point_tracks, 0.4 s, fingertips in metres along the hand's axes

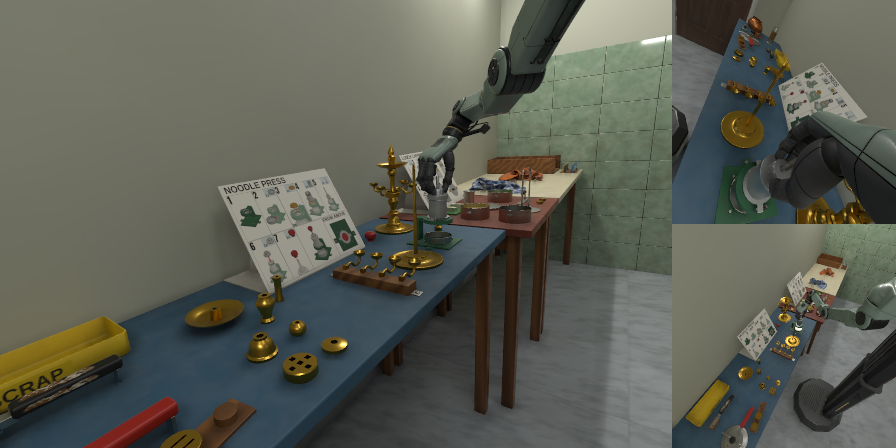R 324 -114 1122, 8 97 24, -94 15 -31, 29, tips 20 32 148, 31 79 150, 8 80 150, -13 48 77. Base. Camera 357, -8 -97 -23
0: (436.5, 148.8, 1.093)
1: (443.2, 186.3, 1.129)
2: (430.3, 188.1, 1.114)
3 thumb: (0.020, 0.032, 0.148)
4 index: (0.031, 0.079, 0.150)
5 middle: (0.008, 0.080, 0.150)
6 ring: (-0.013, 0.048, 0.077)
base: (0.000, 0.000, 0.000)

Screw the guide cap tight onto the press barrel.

0: (436.3, 148.9, 1.093)
1: (441.9, 186.7, 1.123)
2: (431.8, 187.7, 1.121)
3 thumb: (0.021, 0.046, 0.145)
4 index: (0.030, 0.070, 0.148)
5 middle: (0.008, 0.073, 0.148)
6 ring: (-0.013, 0.049, 0.072)
